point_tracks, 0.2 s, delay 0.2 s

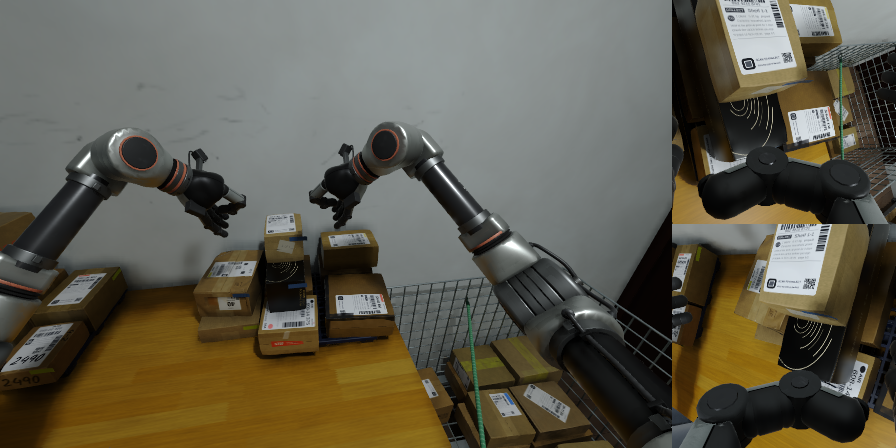R -50 -36 640, -65 42 63, 75 23 62, 32, tips 0 24 98, 23 74 147, 0 74 147, -23 74 147. L -196 -25 621, 51 34 79, 85 -34 -41, 32, tips 0 -24 98, 23 -74 146, 0 -74 147, -23 -74 147. Base. Camera 637, 0 -89 -46
0: (349.0, 178.8, 0.564)
1: (302.8, 203.7, 0.624)
2: (321.5, 209.9, 0.656)
3: (0.000, 0.024, 0.098)
4: (0.023, 0.074, 0.147)
5: (0.000, 0.074, 0.147)
6: (-0.023, 0.074, 0.147)
10: (194.7, 187.0, 0.527)
11: (253.3, 207.0, 0.610)
12: (236.1, 215.6, 0.632)
13: (0.000, -0.024, 0.098)
14: (0.023, -0.074, 0.146)
15: (0.000, -0.074, 0.147)
16: (-0.023, -0.074, 0.147)
base: (0.000, 0.000, 0.000)

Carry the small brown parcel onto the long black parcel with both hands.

0: (360.7, 180.4, 0.551)
1: (315.2, 207.4, 0.616)
2: (334.4, 212.7, 0.646)
3: (0.000, 0.024, 0.099)
10: (180.3, 189.9, 0.507)
11: (240.3, 212.5, 0.595)
12: (221.7, 220.4, 0.613)
14: (0.023, -0.074, 0.147)
